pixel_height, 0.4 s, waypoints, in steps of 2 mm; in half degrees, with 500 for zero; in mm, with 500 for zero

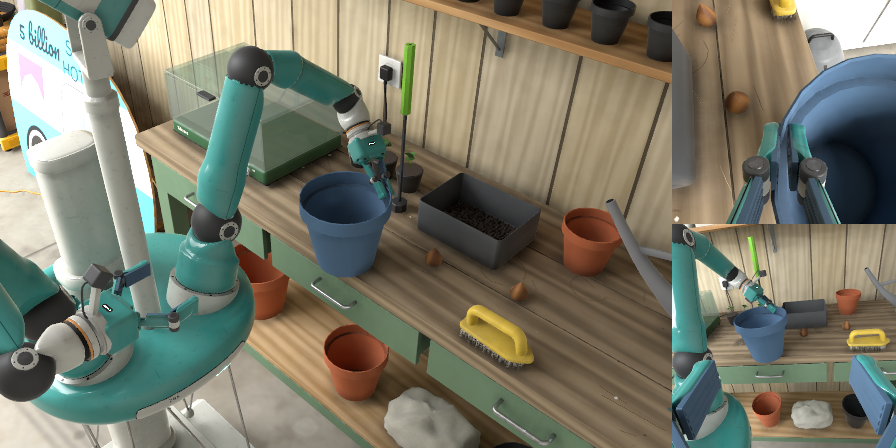R -239 670 745, 63 7 77, 77 8 -63, 96. L 113 866 1278, 37 67 -64, -85 -3 -52, 5. Camera 1938, 0 60 80, 100 0 0

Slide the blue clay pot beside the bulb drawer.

R171284634 L384192535501500502530
